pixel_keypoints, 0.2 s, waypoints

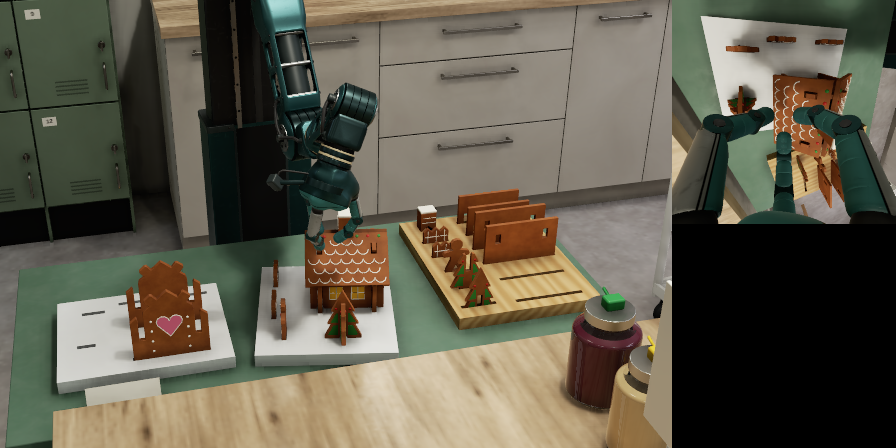R -17 19 1711, -6 73 68, 46 -59 67, 26, tips 0 -21 152, 18 10 152, -18 11 153. Base. Camera 1030, -1 -88 -47

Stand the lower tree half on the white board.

R532431509520524506531498509t500500500i500500500m500500499 B500500500
